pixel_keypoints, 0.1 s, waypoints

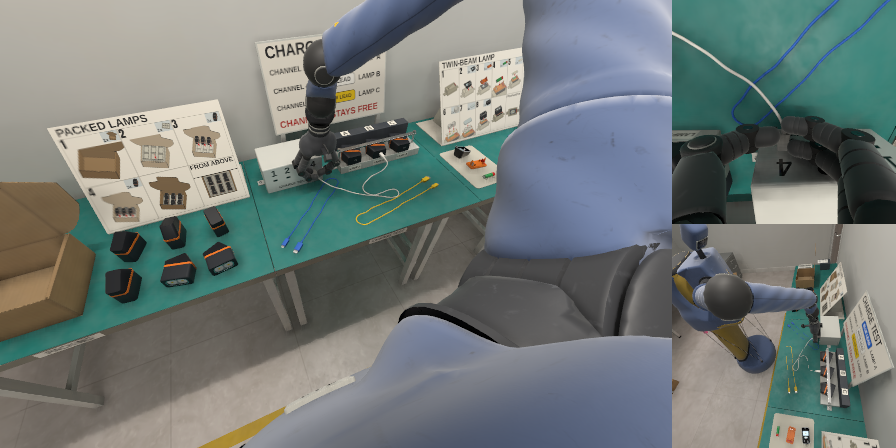R -67 -163 872, -11 55 83, -93 23 -28, 4, tips 0 -16 158, 15 6 160, -15 15 161. Base. Camera 617, 0 -64 -77

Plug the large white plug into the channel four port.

R481384501484425503474428498t500494500i500515500m500505499 B500500500
